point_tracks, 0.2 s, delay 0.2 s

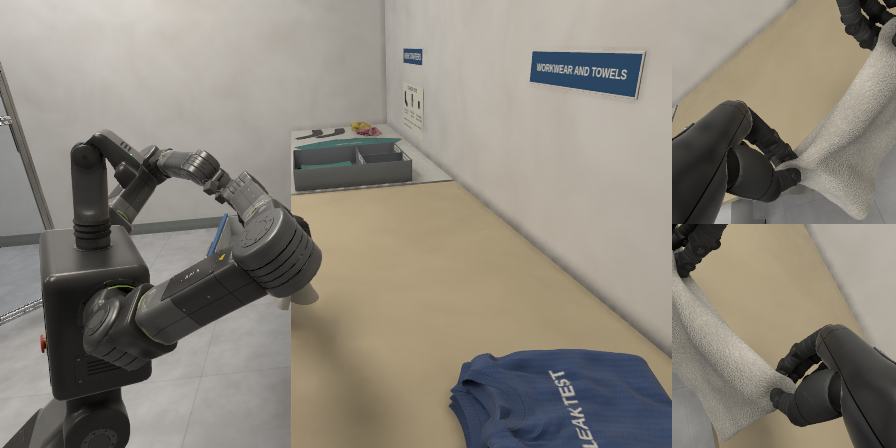R -111 74 1050, 10 90 42, 60 -39 70, 5, tips 15 39 123, 21 59 125, 4 60 125, -13 55 122, -28 56 109. L -208 24 1191, 11 91 39, -97 19 -17, 4, tips 16 -34 125, 20 -52 126, 4 -53 125, -13 -48 122, -28 -49 109. Base. Camera 1458, -6 -93 -37
0: (280.3, 207.4, 1.000)
1: (284.2, 256.8, 1.041)
2: (291.5, 252.1, 1.059)
3: (0.015, 0.039, 0.123)
4: (0.021, 0.059, 0.125)
5: (0.004, 0.060, 0.125)
6: (-0.013, 0.055, 0.122)
7: (-0.028, 0.056, 0.109)
10: (248.4, 189.5, 1.144)
11: (252.5, 233.0, 1.189)
12: (261.3, 231.2, 1.193)
13: (0.016, -0.034, 0.125)
14: (0.020, -0.052, 0.126)
15: (0.004, -0.053, 0.125)
16: (-0.013, -0.048, 0.122)
17: (-0.028, -0.049, 0.109)
base: (0.000, 0.000, 0.000)

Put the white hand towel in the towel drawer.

0: (280.7, 207.3, 1.001)
1: (285.4, 256.2, 1.044)
2: (291.1, 252.5, 1.058)
3: (0.017, 0.051, 0.119)
4: (0.020, 0.050, 0.122)
5: (0.004, 0.056, 0.123)
10: (248.7, 189.5, 1.145)
11: (253.4, 232.8, 1.190)
12: (260.9, 231.3, 1.194)
13: (0.017, -0.055, 0.117)
14: (0.020, -0.039, 0.121)
15: (0.004, -0.048, 0.123)
16: (-0.013, -0.048, 0.121)
17: (-0.027, -0.049, 0.109)
base: (0.000, 0.111, -0.055)
